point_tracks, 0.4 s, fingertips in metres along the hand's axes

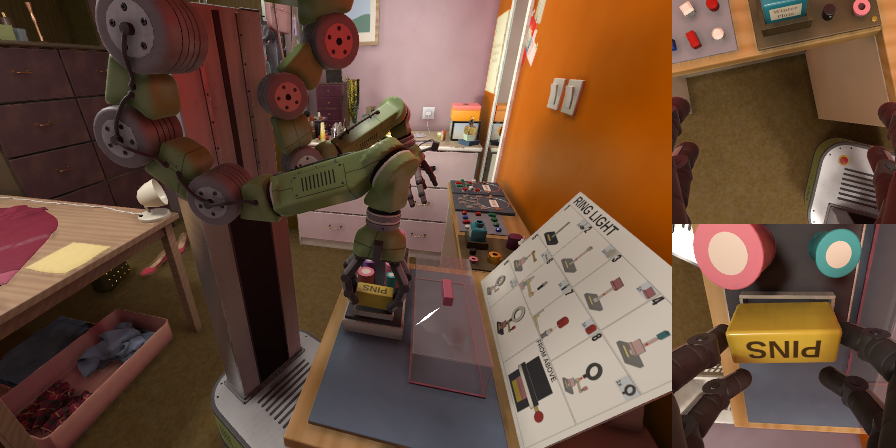R 73 140 599, -5 92 38, 97 14 -20, 68, tips 19 -42 147, 18 43 147, -18 34 147, -18 -33 146. L 271 -97 952, 41 88 25, -46 44 -77, 126, tips 18 74 147, 18 -74 147, -18 -74 147, -18 74 147. Base. Camera 495, -3 -89 -45
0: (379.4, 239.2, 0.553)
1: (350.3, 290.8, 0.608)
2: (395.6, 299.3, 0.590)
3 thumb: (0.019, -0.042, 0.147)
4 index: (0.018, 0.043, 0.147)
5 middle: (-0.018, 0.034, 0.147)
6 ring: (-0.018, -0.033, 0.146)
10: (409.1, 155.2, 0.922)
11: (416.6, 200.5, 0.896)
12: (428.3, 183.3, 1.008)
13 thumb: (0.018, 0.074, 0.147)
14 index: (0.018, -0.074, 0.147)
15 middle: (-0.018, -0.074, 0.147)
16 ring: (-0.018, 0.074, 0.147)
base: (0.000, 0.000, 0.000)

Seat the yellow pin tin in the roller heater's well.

0: (380.5, 244.1, 0.549)
1: (354.3, 294.4, 0.607)
2: (391.7, 301.9, 0.593)
3 thumb: (0.019, -0.037, 0.147)
4 index: (0.019, 0.037, 0.146)
5 middle: (-0.018, 0.036, 0.147)
6 ring: (-0.018, -0.035, 0.146)
